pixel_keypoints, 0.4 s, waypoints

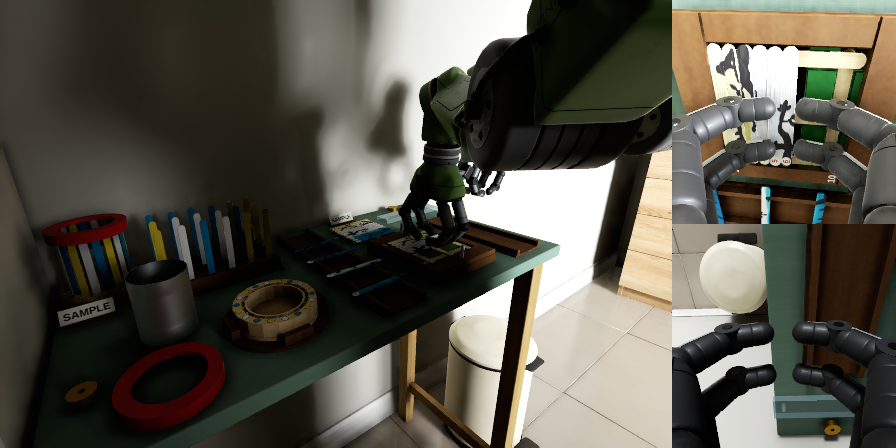R 330 -67 798, 4 95 32, -83 21 -51, 12, tips 18 -14 131, 18 14 130, -18 14 131, -18 -14 130. L 177 31 647, -1 92 40, 56 34 -76, 13, tips 18 15 131, 18 -14 131, -18 -14 131, -18 16 131. Base. Camera 280, -4 -94 -33

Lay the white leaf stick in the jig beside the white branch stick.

R645377500643454498636457503t500501499i500499500m500500500r500501500 L579402469582504460571498456t500499500i500499500m500499500r500499499 B500500500
